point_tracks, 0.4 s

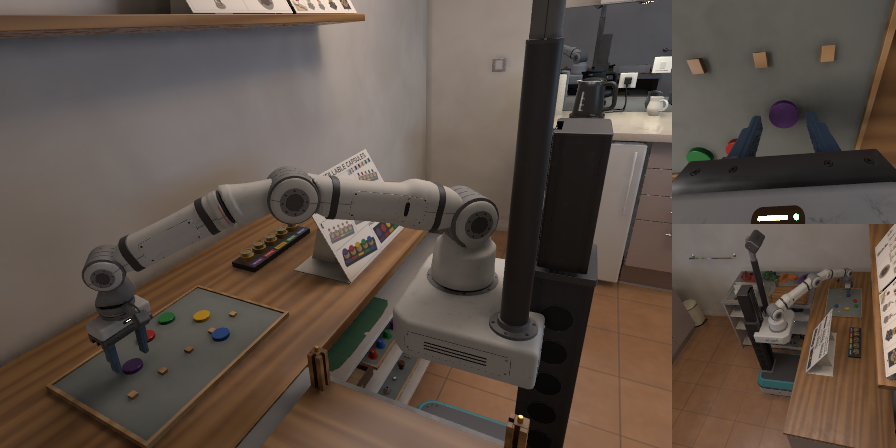R -436 281 897, -2 89 46, -50 39 -78, 55. Base. Camera 625, -8 -91 -40
0: (117.1, 310.5, 0.842)
1: (144.2, 344.6, 0.926)
2: (113.1, 367.0, 0.868)
base: (0.000, 0.000, 0.000)

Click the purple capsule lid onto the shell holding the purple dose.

0: (118.9, 317.4, 0.850)
1: (145.5, 350.6, 0.934)
2: (114.8, 373.1, 0.876)
